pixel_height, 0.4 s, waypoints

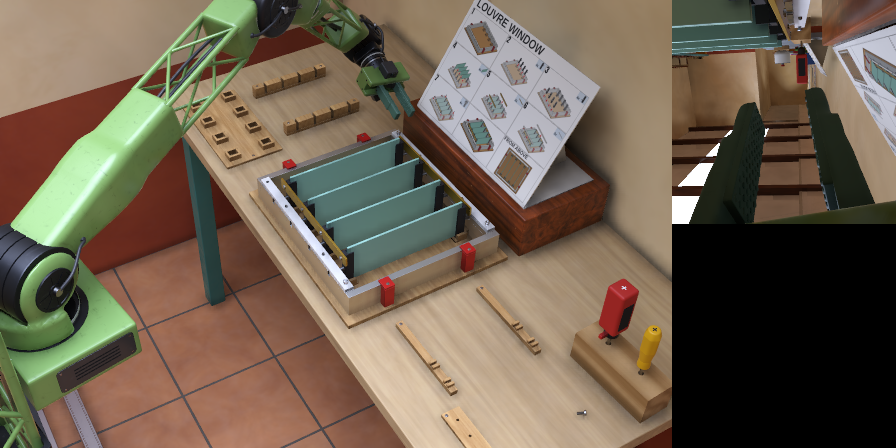R 149 1338 1768, 43 31 -85, 85 19 49, 30. Base. Camera 1493, 0 69 73, 100 1 0

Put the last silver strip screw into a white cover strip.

R409151149511493571499 B500500500
